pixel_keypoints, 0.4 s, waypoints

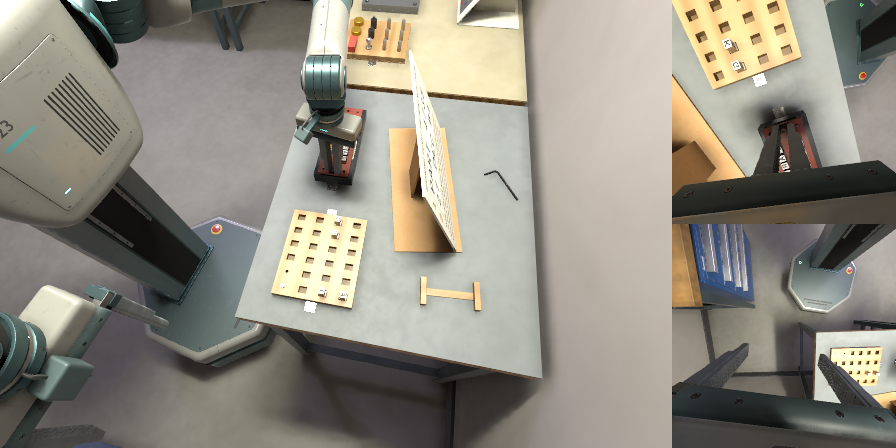R -268 190 443, 5 45 89, 37 -84 40, 128. L -7 -140 845, 5 45 89, -92 -31 22, 14. Base. Camera 1540, -5 -45 -89

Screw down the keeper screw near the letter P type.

R217709500 L493362499492411498500414501 B500500500
